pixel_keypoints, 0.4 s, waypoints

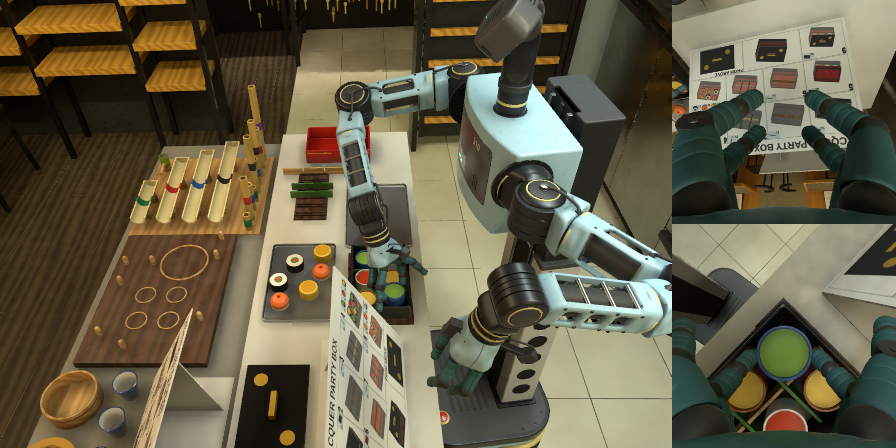R 148 157 1310, 36 87 33, -73 49 -48, 112, tips 18 -79 124, 19 80 124, -19 33 131, -19 -33 131. L 177 237 878, -29 64 71, -24 67 -70, 34, tips 19 25 131, 19 -25 131, -19 -25 131, -19 25 131. Base. Camera 1898, -5 -73 -68

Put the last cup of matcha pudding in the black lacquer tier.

R543541512t500500500m500494499r500506499 L643661500606740498609694502t500500500i500500500m500500500r500500500 B500500500
